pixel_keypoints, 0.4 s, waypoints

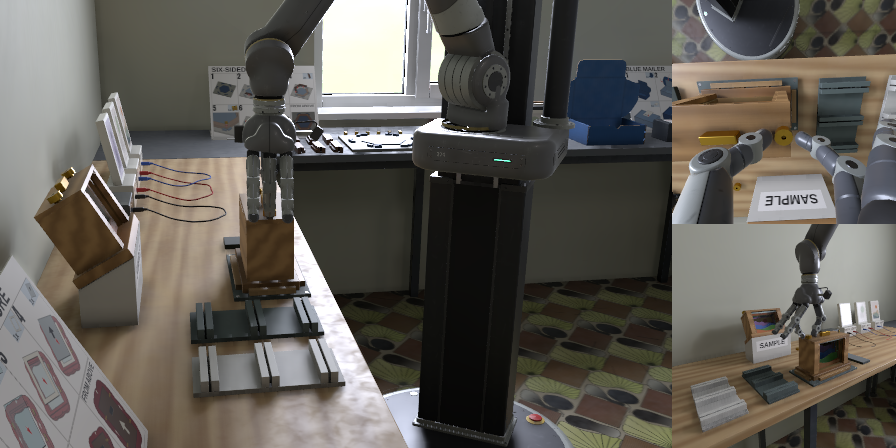R -128 -38 1540, -2 96 28, 10 28 -96, 30, tips 0 -28 176, 30 120 161, 0 25 178, -30 123 158. Base. Camera 596, 2 -96 -29

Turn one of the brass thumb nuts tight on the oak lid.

R433378500425467493442472508t500500500i500505496m500500500r500501499 B500500500
